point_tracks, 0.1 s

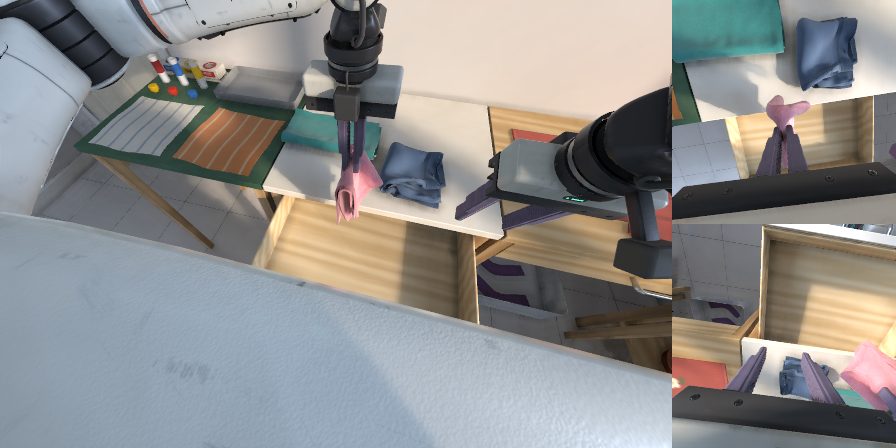R 245 -12 366, 7 23 97, -97 -22 12, 64. L 30 -116 433, 5 50 86, 97 19 -17, 9. Base. Head 14 60. Camera 1275, 0 -50 -87
0: (547.2, 187.5, 0.250)
1: (512.1, 221.2, 0.361)
2: (458.3, 210.2, 0.371)
10: (351.3, 102.9, 0.330)
11: (358.1, 163.9, 0.431)
12: (343.2, 161.7, 0.436)
base: (0.000, 0.000, 0.000)
head: (0.251, 1.051)

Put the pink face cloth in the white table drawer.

0: (547.3, 187.5, 0.249)
1: (512.2, 221.2, 0.361)
2: (458.3, 210.2, 0.371)
10: (350.8, 117.4, 0.318)
11: (356.6, 176.7, 0.419)
12: (343.4, 174.6, 0.423)
head: (0.249, 1.049)
